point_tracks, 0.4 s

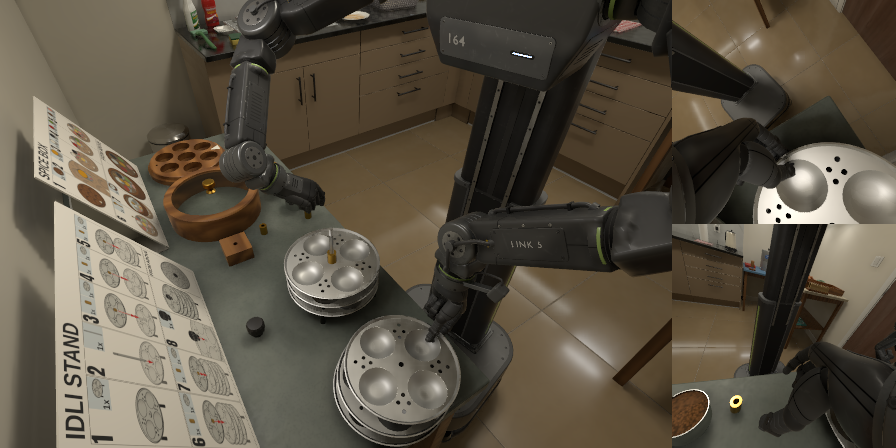R -68 -50 868, 6 42 91, 100 4 -8, 38, tips 13 4 105, 13 74 105, 5 37 62, -8 33 55, -18 33 50. L 169 198 658, -52 85 10, -53 -22 -82, 0, tips 12 -35 104, 18 -44 105, 5 -45 103, -9 -36 47, -18 -35 43. Base. Camera 632, -2 -75 -67
0: (297.9, 173.1, 0.760)
1: (293.0, 200.8, 0.871)
2: (318.1, 201.7, 0.866)
3: (0.013, 0.004, 0.105)
4: (0.013, 0.074, 0.105)
5: (0.005, 0.037, 0.062)
6: (-0.008, 0.033, 0.055)
7: (-0.018, 0.033, 0.050)
10: (469.2, 278.6, 0.646)
11: (429.4, 336.0, 0.650)
12: (433.1, 335.7, 0.667)
13: (0.012, -0.035, 0.104)
14: (0.018, -0.044, 0.105)
15: (0.005, -0.045, 0.103)
16: (-0.009, -0.036, 0.047)
17: (-0.018, -0.035, 0.043)
base: (0.000, 0.000, 0.000)

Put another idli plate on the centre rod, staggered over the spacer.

0: (302.9, 174.9, 0.801)
1: (294.1, 202.3, 0.909)
2: (318.3, 200.5, 0.911)
10: (468.9, 278.6, 0.646)
11: (429.2, 336.1, 0.650)
12: (432.8, 335.7, 0.667)
13: (0.016, -0.054, 0.096)
14: (0.016, -0.029, 0.098)
15: (0.005, -0.041, 0.101)
16: (-0.009, -0.036, 0.046)
17: (-0.018, -0.034, 0.044)
